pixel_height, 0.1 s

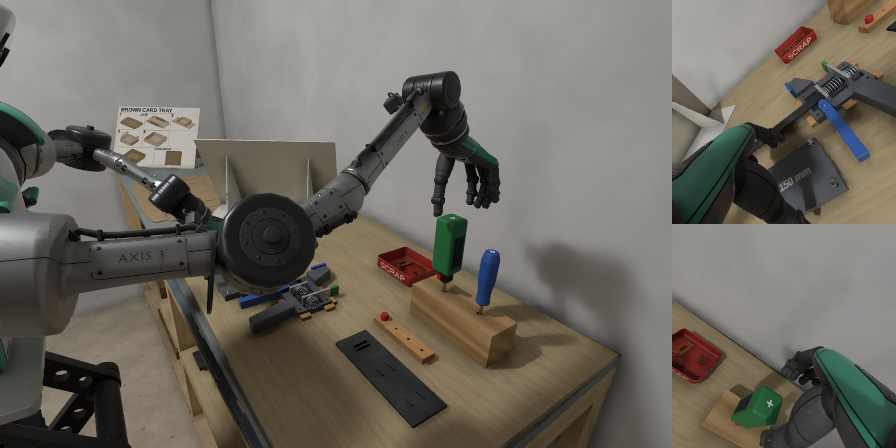R 215 243 646, 1 100 0, 84 -1 54, 74, tips 15 2 124, 21 91 125, 4 92 125, -12 92 122, -28 94 108. L -234 451 777, 1 100 0, -85 1 -53, 96, tips 15 12 123, 24 -106 124, 6 -107 126, -10 -41 66, -22 -39 60. Base. Camera 508, 0 40 92, 100 0 0

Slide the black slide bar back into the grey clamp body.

R456203265500500500501t500500500i500500500r500500500l500500500 L234275037500500500500t500500500i500500500m500500500r500500500l500500500 B500500500
